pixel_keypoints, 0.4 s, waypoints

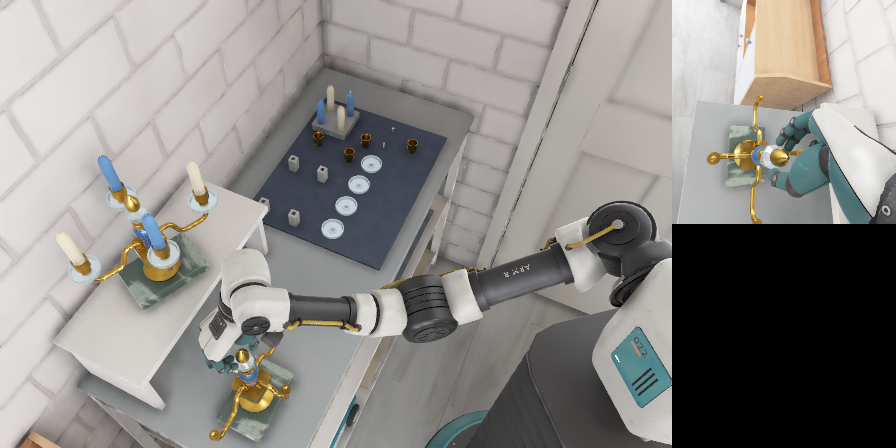R -174 240 1081, 23 44 87, -81 58 -8, 32, tips 15 24 124, 24 70 125, 6 70 126, -10 40 66, -22 39 59. Base. Camera 1272, -1 -58 -82

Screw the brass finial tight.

R394657503411675510401710493t500501500i500500500m500500500r500500500l500500500 B500500500
